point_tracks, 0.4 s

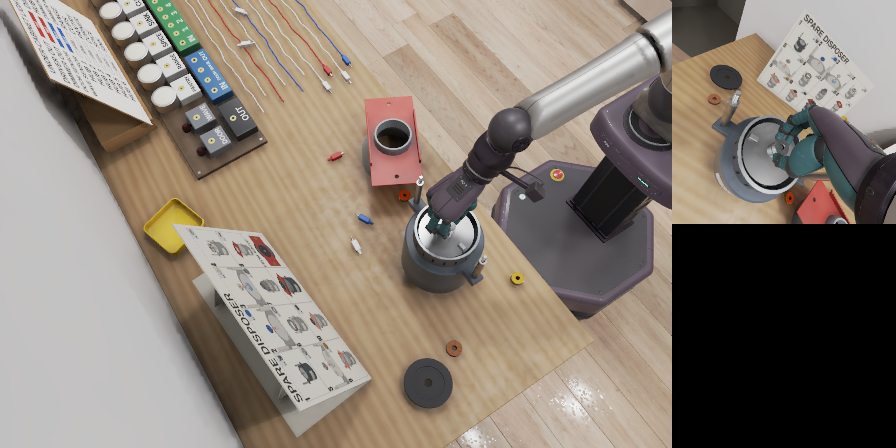R 224 2 1100, 5 41 91, -80 56 -20, 18, tips 15 30 124, 25 62 125, 6 64 125, -10 40 62, -21 39 56. Base. Camera 1207, -5 -41 -91
0: (457.4, 196.4, 0.991)
1: (455.8, 218.6, 1.104)
2: (441.0, 229.4, 1.097)
3: (0.015, 0.030, 0.124)
4: (0.025, 0.062, 0.125)
5: (0.006, 0.064, 0.125)
6: (-0.010, 0.040, 0.062)
7: (-0.021, 0.039, 0.056)
base: (0.000, 0.000, 0.000)

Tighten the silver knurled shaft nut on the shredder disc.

0: (457.6, 196.2, 0.991)
1: (453.9, 222.9, 1.100)
2: (442.4, 225.0, 1.100)
3: (0.020, 0.062, 0.111)
4: (0.021, 0.050, 0.120)
5: (0.006, 0.048, 0.118)
6: (-0.010, 0.040, 0.058)
7: (-0.021, 0.040, 0.053)
